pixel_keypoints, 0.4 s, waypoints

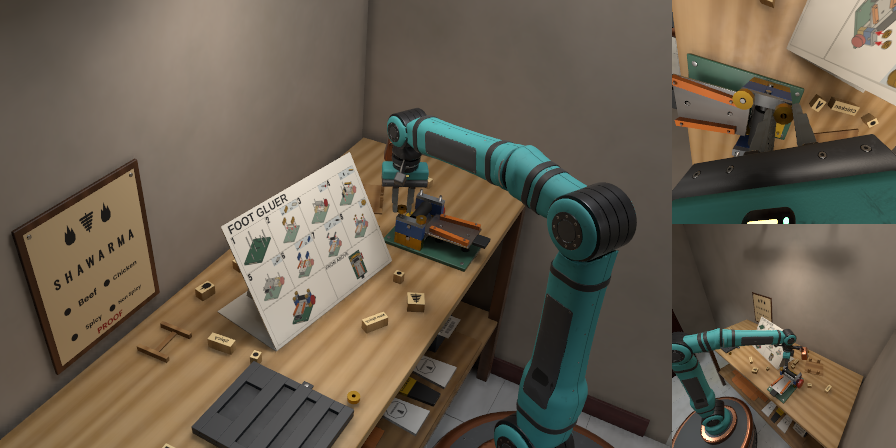R 168 -44 1766, -2 82 58, -100 -2 0, 24. Base. Camera 1110, 2 -81 -58

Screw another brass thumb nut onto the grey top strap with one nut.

R568416502571476502558477502 B500500500
